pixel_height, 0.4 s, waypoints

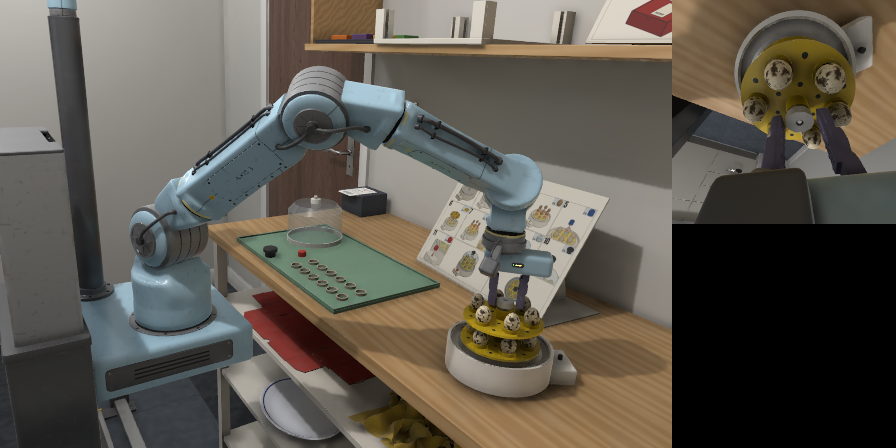R 284 375 827, 0 100 0, 96 0 -27, 33. Base. Camera 514, 1 30 96, 100 -4 0

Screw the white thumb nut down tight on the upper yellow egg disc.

R495297139500470500500 B500499500
